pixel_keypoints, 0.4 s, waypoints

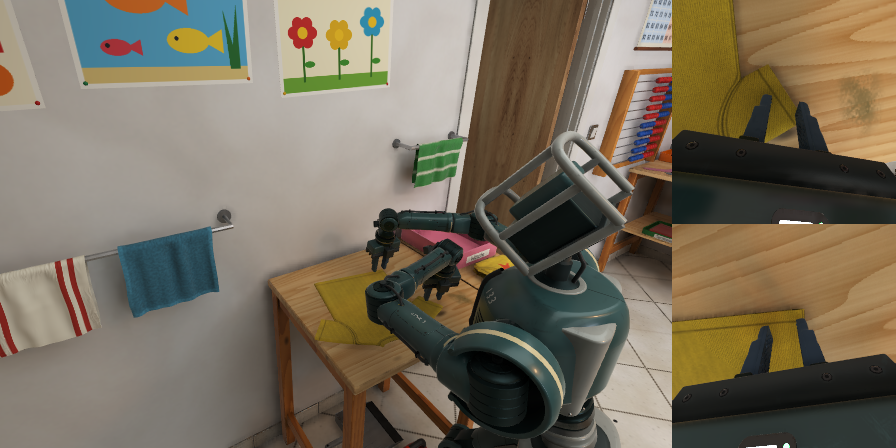R 156 155 1367, -8 81 59, 89 -21 41, 31. L 310 230 1208, -5 72 69, 99 -5 12, 31. Base. Camera 762, 1 -90 -43

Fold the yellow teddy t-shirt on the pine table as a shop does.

R547532504 L603580503 B500500500
